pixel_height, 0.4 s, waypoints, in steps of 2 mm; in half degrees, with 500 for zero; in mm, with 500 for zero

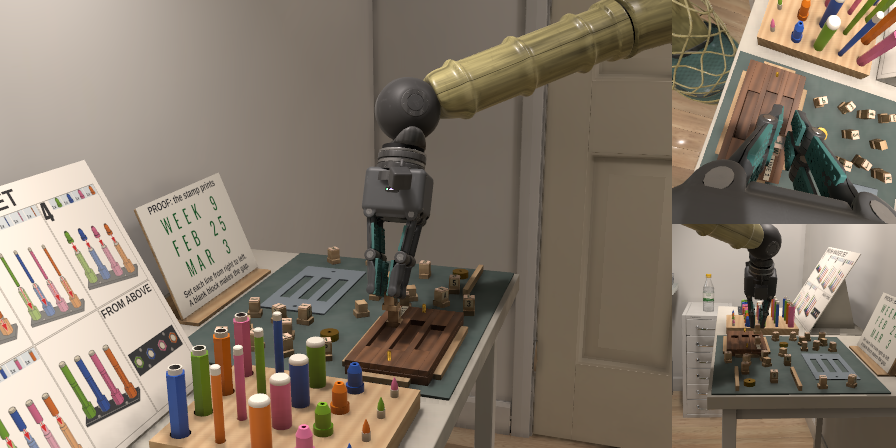R 57 368 1011, -15 91 -40, -94 0 35, 14. Camera 1236, -1 27 96, 100 3 0

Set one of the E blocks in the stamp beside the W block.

R387284433500500500498
